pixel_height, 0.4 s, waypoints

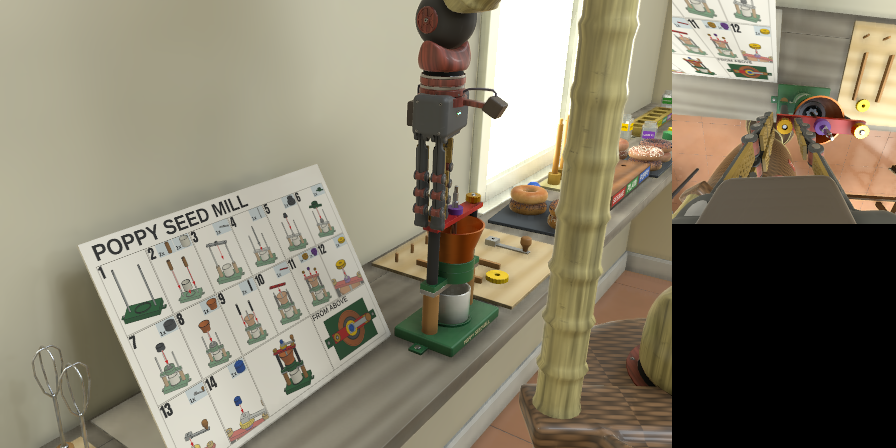R 149 334 914, 0 100 0, 52 0 86, 33. Base. Camera 564, 0 36 93, 100 1 0

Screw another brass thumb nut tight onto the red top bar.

R435209230500392499500 B500500500
